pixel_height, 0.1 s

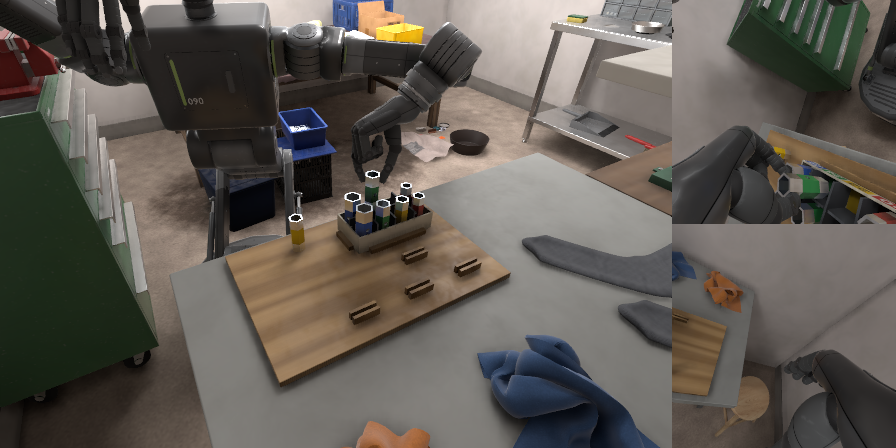R -284 130 556, 0 100 0, 8 0 -100, 96, tips 15 -12 123, 21 106 124, 4 106 125, -13 107 122, -28 104 102. L 58 343 580, -5 95 -31, 99 2 -11, 10, tips 15 -29 124, 15 -63 126, 7 -45 63, -10 -42 56, -22 -42 51. Camera 467, -1 61 79, 100 2 0

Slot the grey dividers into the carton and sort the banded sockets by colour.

R129052337500500500500 L370188094500500500490t501488497i502511497m500501500r499500501l501500500
